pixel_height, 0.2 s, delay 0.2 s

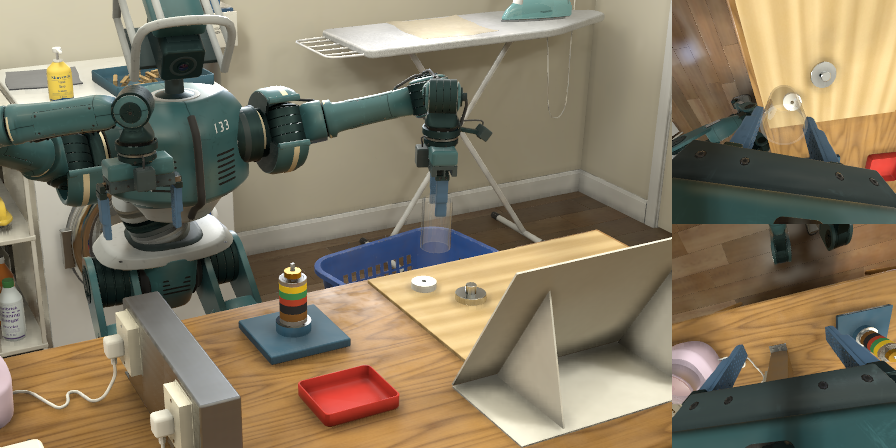R -328 694 1682, 0 100 0, 90 0 45, 110. L 191 732 1882, -1 100 1, 7 1 -100, 57. Base. Camera 902, 0 38 92, 100 0 0

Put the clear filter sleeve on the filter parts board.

R142225208 L468208137500532500496 B500500500
